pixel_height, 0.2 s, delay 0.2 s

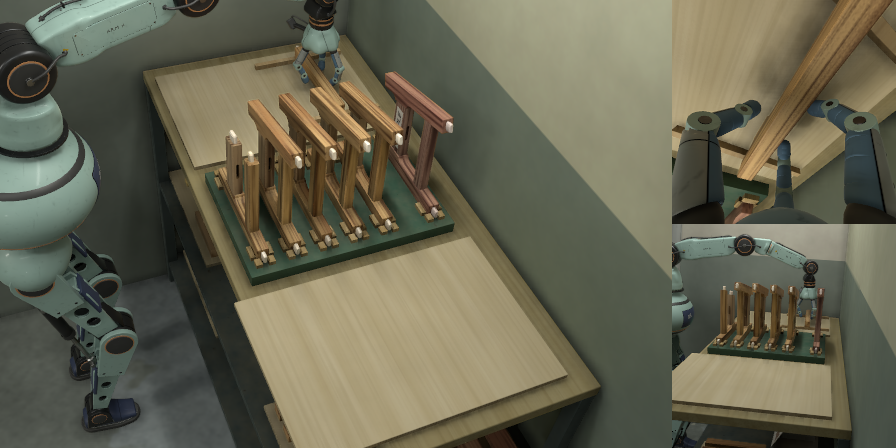R 45 1258 1728, 3 100 1, 91 -3 42, 60, tips 0 -38 147, 33 19 147, -33 19 147. Base. Camera 1315, 5 72 69, 100 -7 0

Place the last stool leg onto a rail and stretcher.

R318076049499500503499t500500500i500500500m500500500 B500500500
